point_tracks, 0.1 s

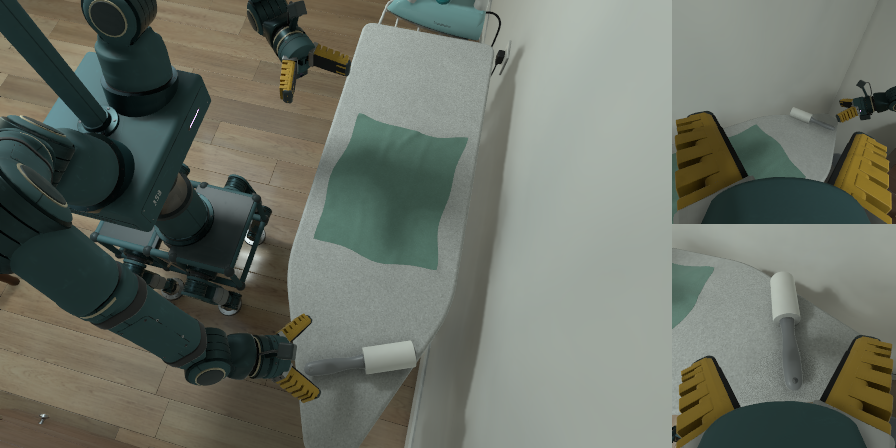R -43 238 787, 80 18 58, 14 87 -47, 87. L -30 -260 818, 53 81 -27, -85 48 -23, 87. Camera 1823, -1 -39 -92
0: (250.4, 355.5, 0.718)
1: (307.7, 326.6, 0.813)
2: (314.8, 387.1, 0.762)
10: (286.8, 38.9, 0.850)
11: (293.9, 95.3, 0.805)
12: (343.1, 72.1, 0.830)

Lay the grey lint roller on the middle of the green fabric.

0: (264.4, 360.6, 0.744)
1: (317.7, 333.2, 0.841)
2: (324.6, 392.0, 0.789)
10: (286.9, 38.9, 0.850)
11: (294.0, 95.4, 0.805)
12: (343.2, 72.1, 0.830)
